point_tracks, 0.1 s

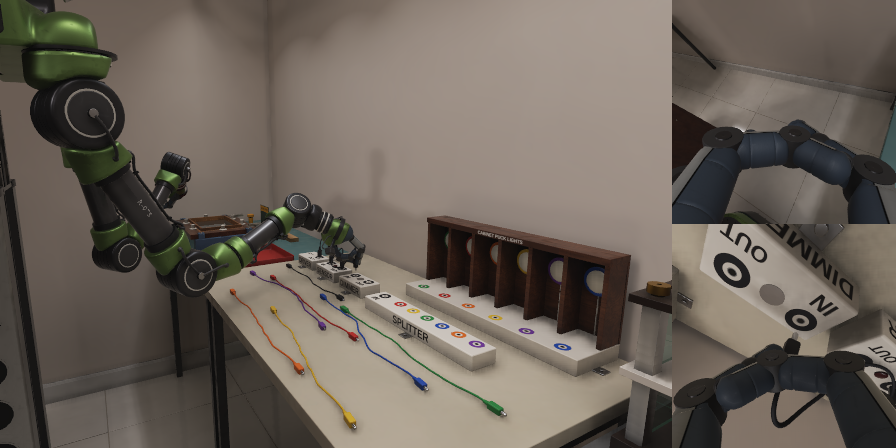R 54 108 1291, 46 73 51, -87 26 41, 0, tips 0 -8 144, 12 -22 97, -12 12 143. L -660 -60 1605, -77 51 38, 56 24 79, 0, tips 0 11 145, 12 21 98, -12 -25 146. Base. Camera 419, 0 -98 -19
0: (334.6, 230.4, 1.230)
1: (356.8, 259.4, 1.287)
2: (350.6, 261.0, 1.295)
3: (0.000, -0.008, 0.144)
4: (0.012, -0.022, 0.097)
5: (-0.012, 0.012, 0.143)
10: (173.0, 188.1, 1.559)
11: (154.4, 207.0, 1.613)
12: (149.6, 205.5, 1.597)
13: (0.000, 0.011, 0.145)
14: (0.012, 0.021, 0.098)
15: (-0.012, -0.025, 0.146)
base: (0.000, 0.000, 0.000)

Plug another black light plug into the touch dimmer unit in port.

0: (334.0, 233.9, 1.232)
1: (356.5, 262.3, 1.289)
2: (350.4, 263.9, 1.298)
3: (0.000, 0.007, 0.136)
5: (-0.012, -0.010, 0.131)
10: (173.0, 188.1, 1.559)
11: (154.4, 207.0, 1.613)
12: (149.5, 205.5, 1.597)
13: (0.000, 0.010, 0.146)
14: (0.012, 0.022, 0.098)
15: (-0.012, -0.024, 0.147)
